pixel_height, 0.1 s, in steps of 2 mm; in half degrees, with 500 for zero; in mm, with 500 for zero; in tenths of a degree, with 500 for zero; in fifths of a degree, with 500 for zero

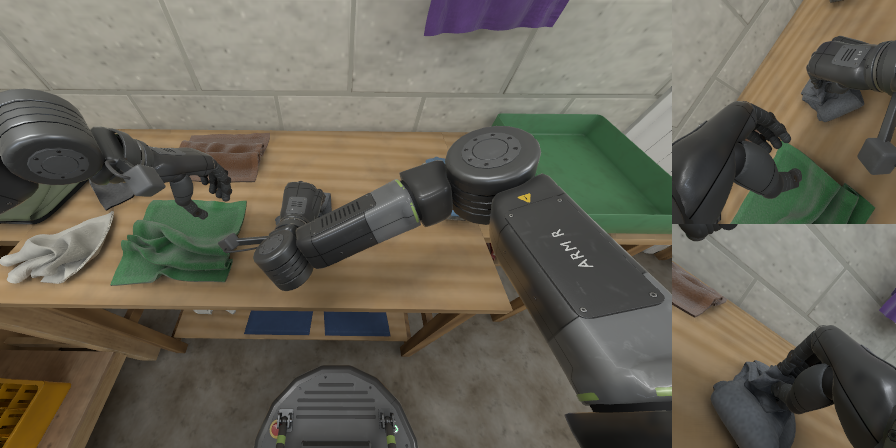R -79 439 375, 4 82 57, 6 -57 82, 0, tips 15 36 124, 22 51 126, 2 50 127, -13 47 121, -28 49 109. L -228 348 301, 0 100 0, -50 0 -87, 36, tips 15 -21 125, 21 -72 126, 4 -72 125, -12 -72 122, -28 -74 109. Base. Head 0 46. Camera 1273, 0 81 59, 100 0 0

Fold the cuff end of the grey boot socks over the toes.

R301204416t504525489i498487494m502496495r500507501l498506501 L212202462500500500499t500500500i500500500m500499499r499500501l500500500 B500500500 E499500
